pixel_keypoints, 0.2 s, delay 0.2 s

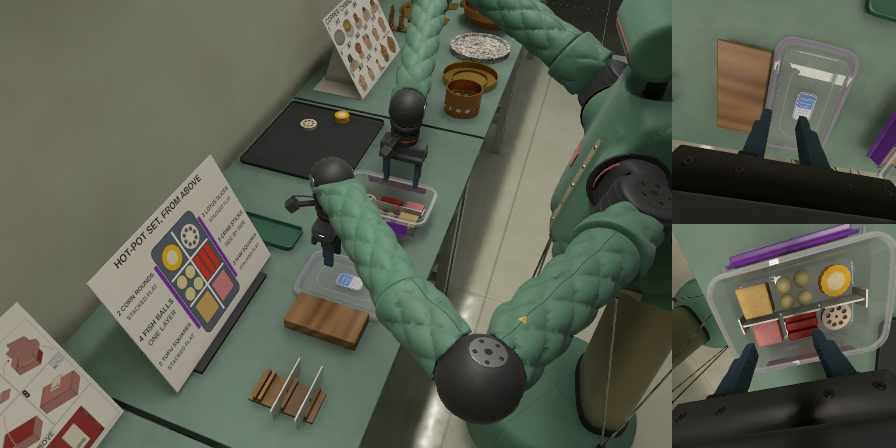R 167 -114 1498, 0 75 67, -92 -26 29, 67. L -8 67 1274, 0 74 67, 39 -62 68, 30. Base. Camera 1863, 0 -74 -67

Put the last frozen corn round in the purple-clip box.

R552348552565410550535400549 L495483500500533500491556500 B500500500
